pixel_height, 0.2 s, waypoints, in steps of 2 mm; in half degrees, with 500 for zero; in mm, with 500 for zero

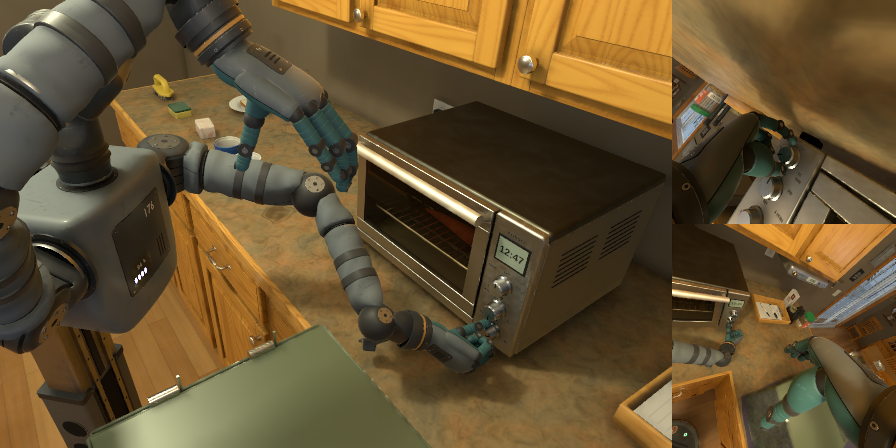R -46 248 478, 0 100 0, 98 0 -19, 96, tips 15 -12 123, 21 106 124, 4 106 125, -13 107 122, -28 104 102. L 268 661 617, 80 8 60, -48 -53 71, 8, tips -4 -31 125, 33 -63 126, 7 -44 69, -10 -41 62, -21 -41 56. Camera 1633, 0 56 83, 100 0 0

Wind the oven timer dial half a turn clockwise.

R291165693500500500500 L482334486500500500511t520507499i481492500m500500499r500500498l500500500
